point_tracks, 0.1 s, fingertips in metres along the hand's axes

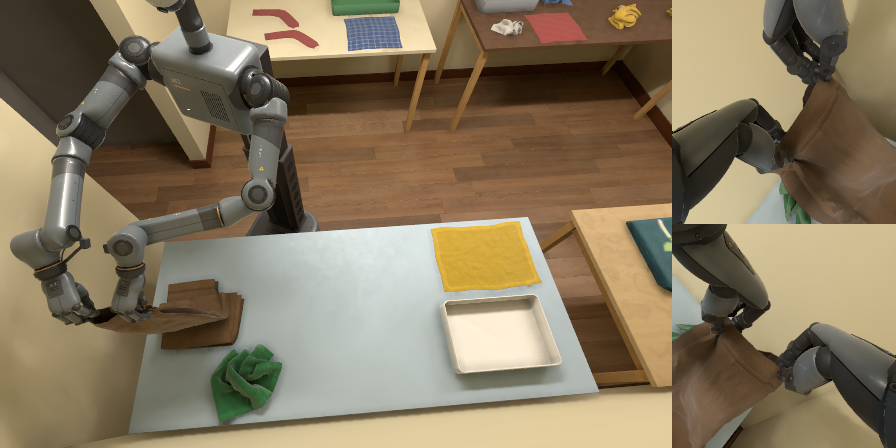R -668 239 877, 7 62 78, 37 71 -59, 0, tips 16 46 120, 24 54 124, 6 54 123, -13 50 121. L -551 245 906, 8 60 79, 23 -78 58, 1, tips 14 -35 124, 24 -51 125, 6 -54 127, -13 -48 121. Base. Camera 1329, 0 -47 -88
0: (58.7, 290.4, 0.783)
1: (91.5, 307.0, 0.883)
2: (91.0, 313.4, 0.871)
3 thumb: (0.016, 0.046, 0.120)
4 index: (0.024, 0.054, 0.124)
5 middle: (0.006, 0.054, 0.123)
6 ring: (-0.013, 0.050, 0.121)
10: (113.5, 290.9, 0.810)
11: (142.3, 306.0, 0.912)
12: (137.9, 313.0, 0.899)
13 thumb: (0.014, -0.035, 0.124)
14 index: (0.024, -0.051, 0.125)
15 middle: (0.006, -0.054, 0.127)
16 ring: (-0.013, -0.048, 0.121)
base: (0.000, 0.000, 0.000)

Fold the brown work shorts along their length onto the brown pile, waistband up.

0: (59.2, 288.5, 0.783)
1: (92.0, 304.9, 0.884)
2: (91.5, 311.3, 0.872)
3 thumb: (0.021, 0.068, 0.109)
4 index: (0.022, 0.037, 0.116)
5 middle: (0.006, 0.047, 0.120)
6 ring: (-0.013, 0.051, 0.121)
10: (114.1, 289.2, 0.811)
11: (142.6, 304.6, 0.912)
12: (138.4, 311.2, 0.900)
13 thumb: (0.021, -0.071, 0.107)
14 index: (0.022, -0.029, 0.114)
15 middle: (0.006, -0.040, 0.119)
